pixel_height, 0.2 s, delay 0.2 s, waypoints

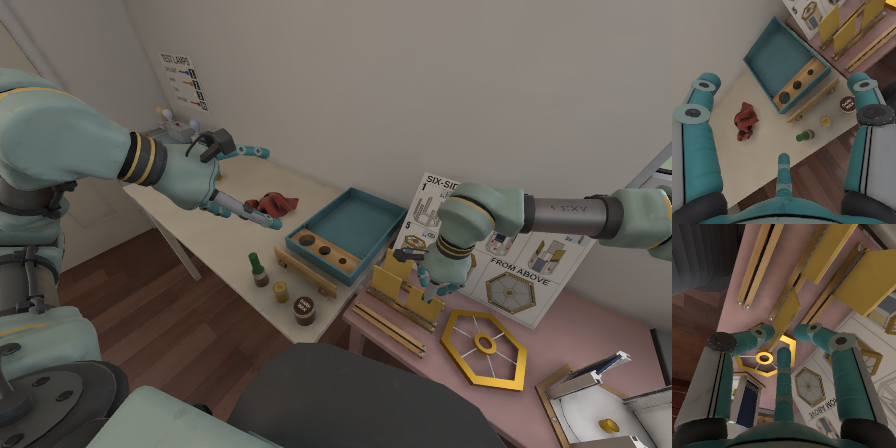R 219 456 285, 3 100 3, 60 -5 79, 25, tips 0 -21 146, 18 11 147, -18 10 147. L -153 234 341, 50 68 53, 62 15 -77, 142, tips 0 82 147, 71 -41 147, -71 -41 147. Base. Camera 607, 0 66 75, 100 0 0

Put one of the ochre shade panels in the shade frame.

R429293132500500500491t500504499i494496498m507496498 L251195373500500500500 B500500500
